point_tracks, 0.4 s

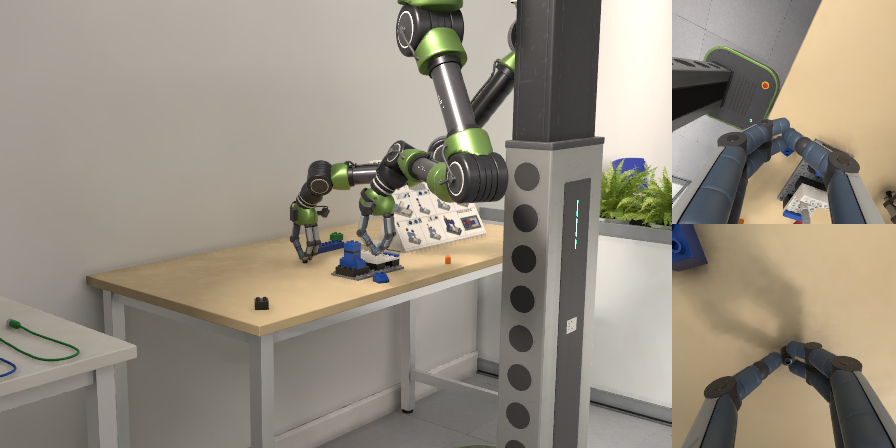R -90 86 2410, 0 99 17, 67 12 -73, 5, tips 0 -11 145, 12 12 146, -12 12 146. L 100 61 2107, 0 98 18, -92 -7 38, 0, tips 0 6 144, 12 -3 146, -12 -3 146. Base. Camera 1310, 0 -98 -17
0: (303.0, 211.5, 2.390)
1: (300.5, 252.8, 2.419)
2: (306.2, 254.1, 2.401)
3: (0.000, -0.011, 0.145)
4: (0.012, 0.012, 0.146)
5: (-0.012, 0.012, 0.146)
10: (376.1, 199.8, 2.086)
11: (371.8, 247.5, 2.111)
12: (379.4, 248.2, 2.104)
13: (0.000, 0.006, 0.144)
14: (0.012, -0.003, 0.146)
15: (-0.012, -0.003, 0.146)
base: (0.000, 0.000, 0.000)

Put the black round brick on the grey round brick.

0: (324.2, 189.7, 2.355)
1: (322.3, 232.0, 2.382)
2: (327.1, 232.9, 2.368)
3: (0.000, -0.005, 0.143)
4: (0.012, 0.007, 0.144)
5: (-0.012, 0.006, 0.144)
10: (376.2, 199.8, 2.086)
11: (371.8, 247.6, 2.111)
12: (379.5, 248.2, 2.104)
14: (0.012, -0.001, 0.145)
15: (-0.012, -0.001, 0.145)
